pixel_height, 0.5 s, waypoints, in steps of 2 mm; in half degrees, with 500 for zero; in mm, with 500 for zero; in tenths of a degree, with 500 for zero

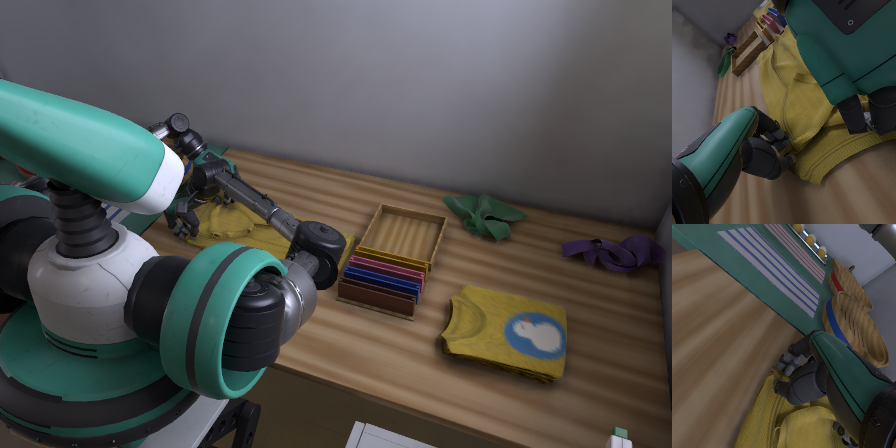R -389 823 942, 0 100 0, -94 0 35, 12, tips 14 32 124, 21 59 126, 4 59 125, -12 53 122, -28 57 109. L -323 823 1071, 1 100 0, -93 1 38, 9, tips 15 -32 125, 21 -56 125, 4 -56 125, -12 -56 122, -28 -58 109. Base. Camera 1680, -2 65 76, 100 3 0

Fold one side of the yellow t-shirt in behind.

R188235426500500500488t500508500i500490499m500490500r500494499l500492500 L224202427500500501491t500492500i500509499m500508500r500509500l501509500 B500500500
